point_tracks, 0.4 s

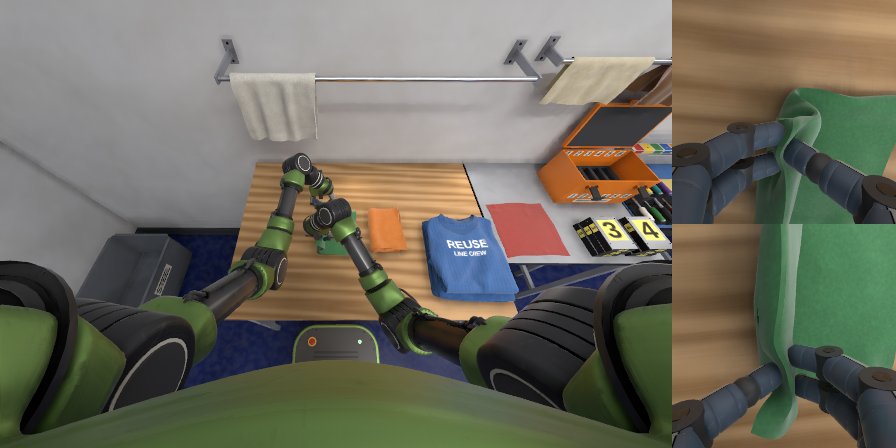R -54 46 857, 9 34 94, 100 -4 -8, 3, tips 0 -9 142, 12 10 145, -12 11 144. L -52 -77 927, 2 50 87, 100 -1 -2, 0, tips 0 7 141, 12 -8 143, -12 -8 143. Base. Head 0 60. Camera 1681, 0 -50 -87
0: (315.4, 224.6, 0.745)
1: (317.8, 235.1, 0.858)
2: (323.8, 234.9, 0.856)
3: (0.000, -0.009, 0.142)
4: (0.012, 0.010, 0.145)
5: (-0.012, 0.011, 0.144)
10: (320.1, 185.7, 0.823)
11: (324.7, 204.4, 0.927)
12: (319.9, 204.4, 0.927)
13: (0.000, 0.007, 0.141)
14: (0.012, -0.008, 0.143)
15: (-0.012, -0.008, 0.143)
base: (0.000, 0.000, 0.000)
head: (-0.002, 1.049)

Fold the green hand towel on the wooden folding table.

0: (327.9, 225.5, 0.750)
1: (327.3, 235.8, 0.863)
2: (332.5, 235.8, 0.862)
3: (0.000, 0.015, 0.127)
4: (0.012, -0.011, 0.134)
5: (-0.012, -0.010, 0.134)
10: (331.3, 186.9, 0.828)
11: (333.1, 205.2, 0.933)
12: (328.3, 205.1, 0.932)
13: (0.000, -0.014, 0.127)
14: (0.012, 0.010, 0.134)
15: (-0.012, 0.010, 0.135)
